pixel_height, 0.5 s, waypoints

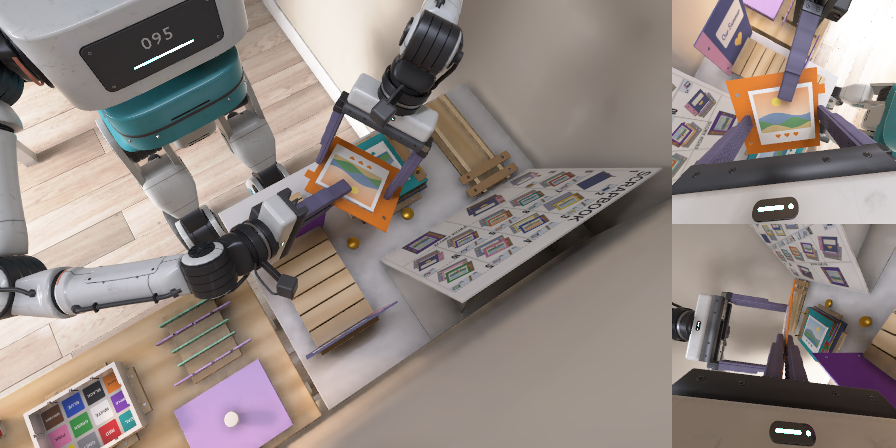R 34 644 284, 70 36 62, -27 93 -24, 5. L 62 650 320, -28 93 -24, -89 -16 42, 121. Base. Camera 859, 4 94 33, 100 -4 0

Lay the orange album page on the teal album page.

R340190216500500499495 L355173209500500500472 B500500500
